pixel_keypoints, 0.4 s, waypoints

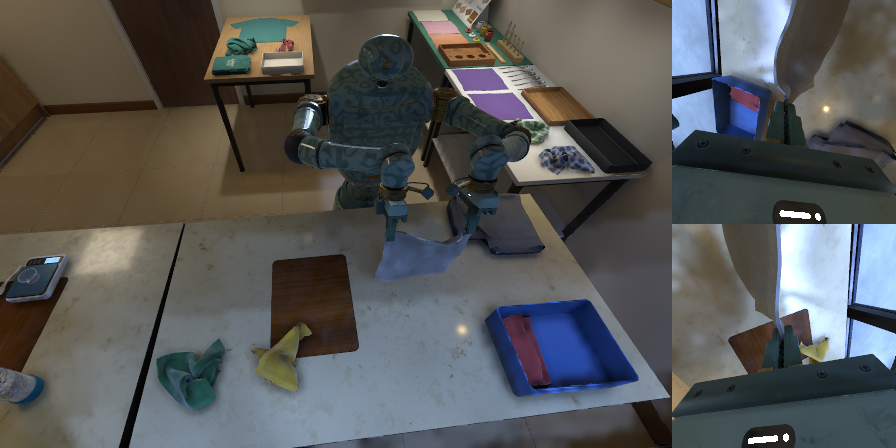R 148 32 821, 3 85 52, 9 52 -85, 4. L 369 12 826, 3 85 53, -9 -52 85, 3. Base. Camera 981, -1 -61 -79

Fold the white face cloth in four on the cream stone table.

R556486507552540503555549493 L643474507634532493637536501 B500500500
